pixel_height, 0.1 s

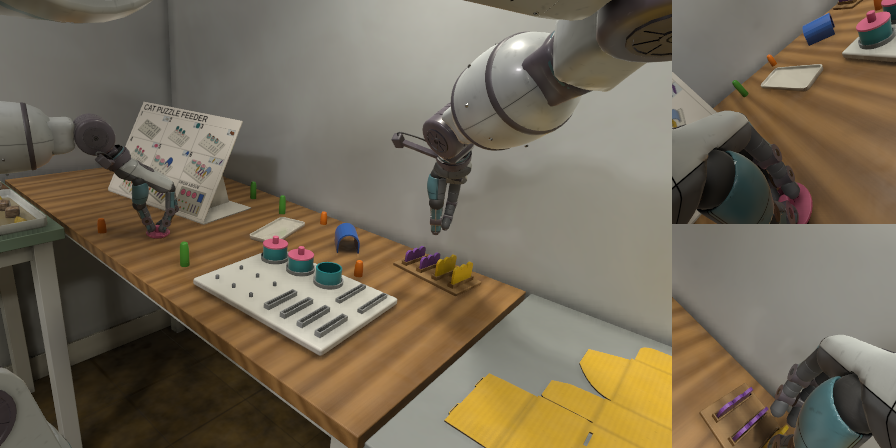R 249 336 944, 0 100 1, 44 -1 90, 18, tips 21 39 153, 34 77 155, 9 78 154. L -411 441 1077, 0 100 0, -83 0 -56, 3, tips 22 -47 153, 34 -70 155, 9 -70 155. Base. Camera 473, 3 35 94, 100 -8 0

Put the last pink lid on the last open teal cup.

R438222138500500500499t500500500i500500500m500500500 L155223032500500500497t501492497i499504498m500503499 B500500500
